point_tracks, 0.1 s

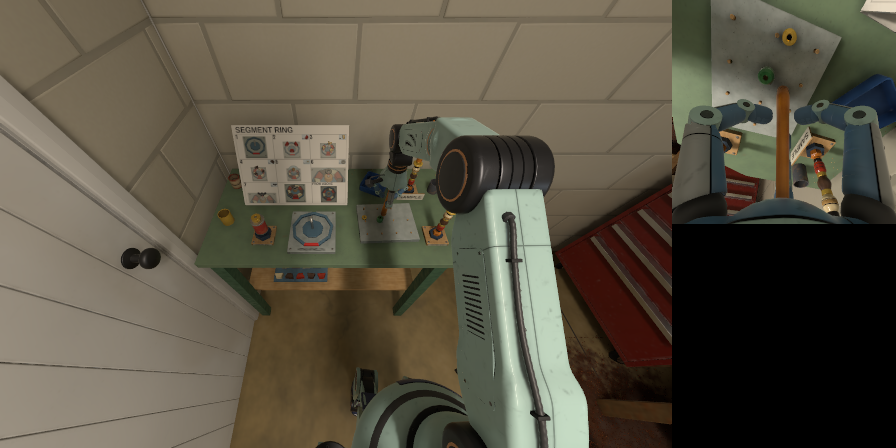R 186 -87 811, -1 57 82, 16 -81 57, 27, tips 0 -22 132, 18 11 132, -18 10 132. Base. Camera 713, 0 -58 -82
0: (393.7, 173.9, 0.713)
1: (386.2, 203.8, 0.798)
2: (386.5, 194.2, 0.825)
3: (0.000, -0.022, 0.132)
4: (0.018, 0.011, 0.132)
5: (-0.018, 0.010, 0.132)
base: (0.000, 0.000, 0.000)

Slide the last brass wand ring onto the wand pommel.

0: (393.8, 173.5, 0.712)
1: (386.3, 203.7, 0.796)
2: (386.6, 193.6, 0.824)
4: (0.020, 0.012, 0.132)
5: (-0.019, 0.011, 0.132)
